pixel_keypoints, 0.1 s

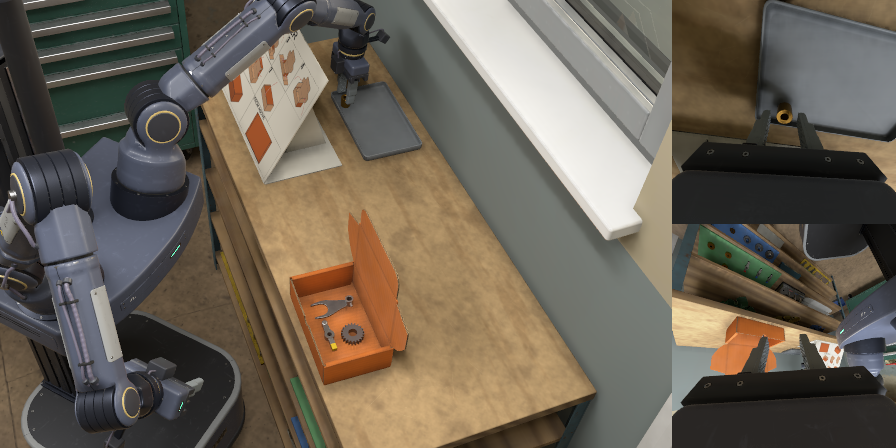R -253 254 1386, 29 0 96, -89 -38 27, 44. L 25 -324 2091, -10 69 72, 43 68 -59, 38. Base. Camera 2210, 3 -66 -75

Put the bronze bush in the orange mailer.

R310749500363740500331716500 L514252506514322506504302506 B500500500
